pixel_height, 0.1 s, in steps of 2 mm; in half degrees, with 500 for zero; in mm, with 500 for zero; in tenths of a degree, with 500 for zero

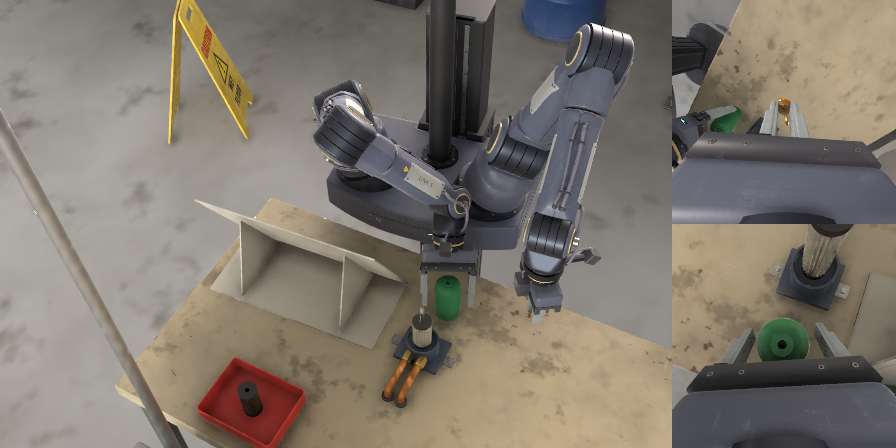R 122 1374 982, -5 85 -52, -100 0 10, 87. L 270 1232 843, 0 100 0, 8 0 -100, 15. Base. Camera 2247, -6 75 66, 100 9 0

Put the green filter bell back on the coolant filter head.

R447299436500500500462 L534311507500500500485 B500500500
